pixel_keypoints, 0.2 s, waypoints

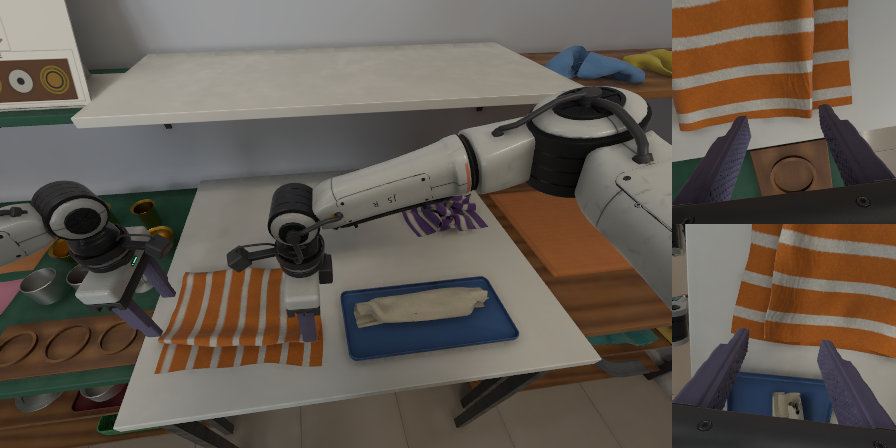R -51 171 536, 0 71 71, -9 -70 70, 70. L -334 165 542, 0 71 71, 9 70 -70, 70. Base. Head -10 45. Camera 1367, 0 -71 -71

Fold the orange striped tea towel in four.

R468593482474674500473620474 L288591472314672490327618466 E500500
